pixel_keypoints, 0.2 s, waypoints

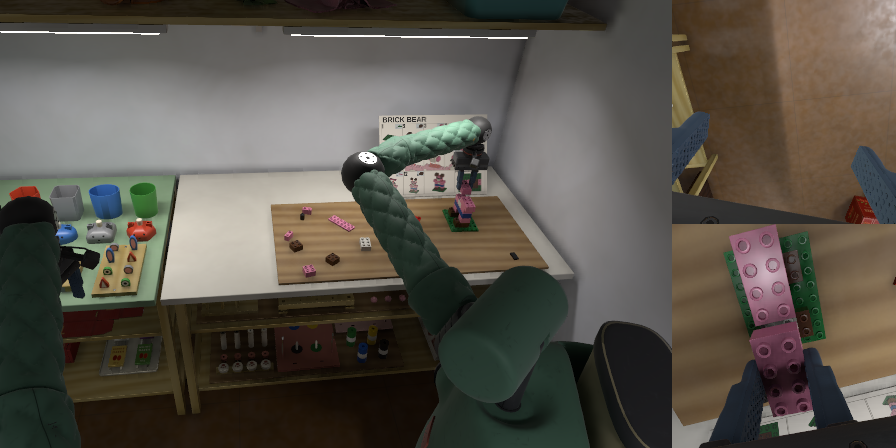R 442 -132 1834, -6 81 58, -99 1 -11, 30. L -516 167 998, -5 81 58, -18 56 -81, 110. Base. Camera 1071, 6 -81 -58

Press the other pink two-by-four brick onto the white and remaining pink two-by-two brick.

R634397503632443503621443503 L208558500203670500245598500 B500500500
